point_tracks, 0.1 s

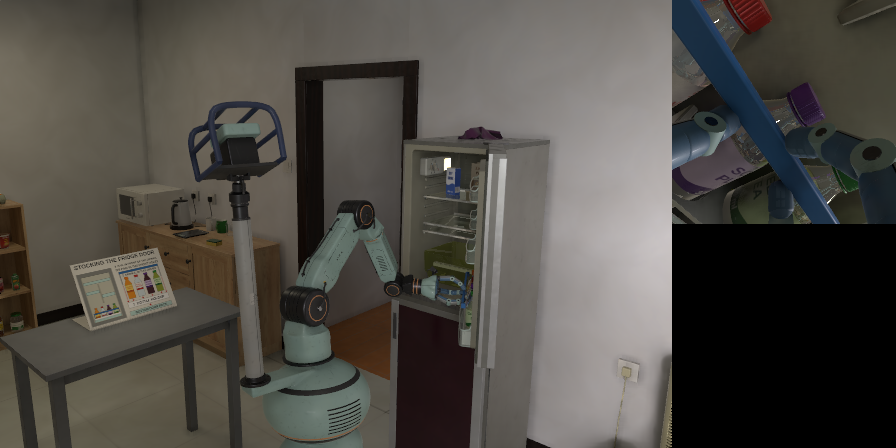R 462 243 2050, 97 7 -25, -22 -30 -93, 42, tips 0 -39 147, 8 5 144, -35 17 147. Base. Camera 1761, 0 -98 -21
0: (428.5, 286.5, 2.080)
1: (461.7, 291.3, 2.079)
2: (461.5, 288.0, 2.021)
3: (0.000, -0.039, 0.147)
4: (0.008, 0.005, 0.144)
5: (-0.035, 0.017, 0.147)
base: (0.000, 0.000, 0.000)

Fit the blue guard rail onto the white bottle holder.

0: (427.9, 286.8, 2.080)
1: (461.1, 291.1, 2.072)
2: (461.0, 288.6, 2.028)
3: (0.000, -0.038, 0.147)
4: (0.001, 0.001, 0.140)
5: (-0.032, 0.020, 0.146)
